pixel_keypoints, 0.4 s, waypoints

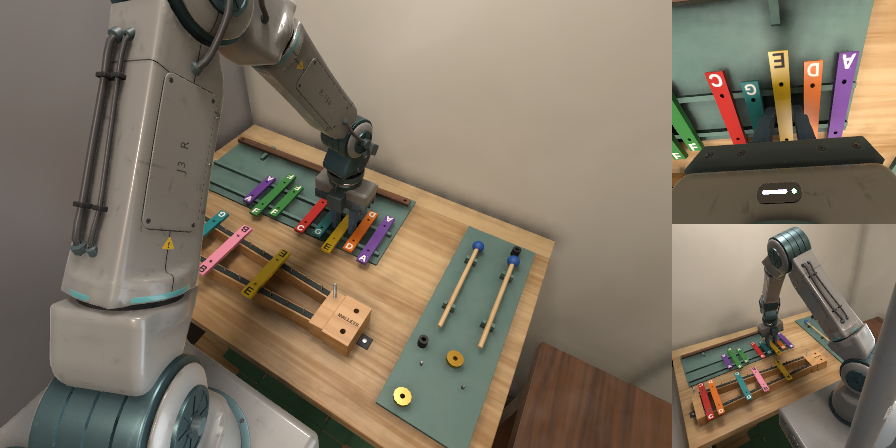R 18 0 807, 0 69 73, 87 36 -34, 27. Camera 1436, 1 -68 -73

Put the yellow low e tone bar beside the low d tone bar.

R508435500501495498514504504
